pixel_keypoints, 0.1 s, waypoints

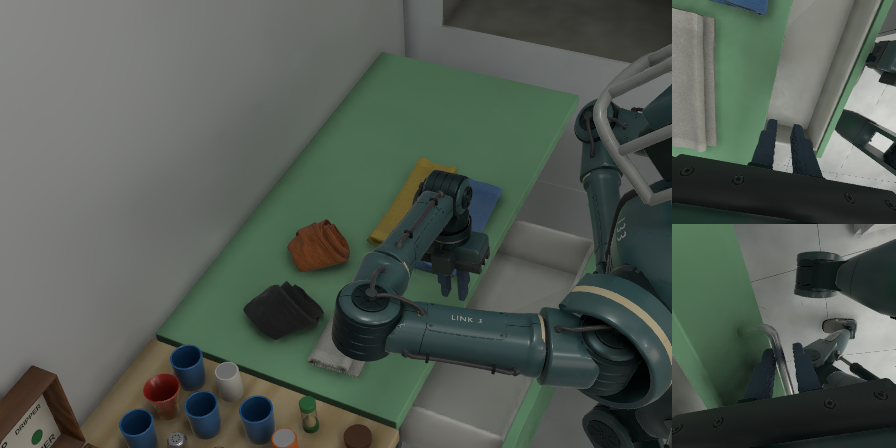R 444 235 1867, -6 67 74, 89 38 -27, 23. L 194 107 1711, 13 74 66, 89 21 -41, 18. Base. Camera 2174, -8 -72 -68

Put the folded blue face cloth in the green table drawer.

R765627495737682495760697495 L612516500629601499605592501 B501500500
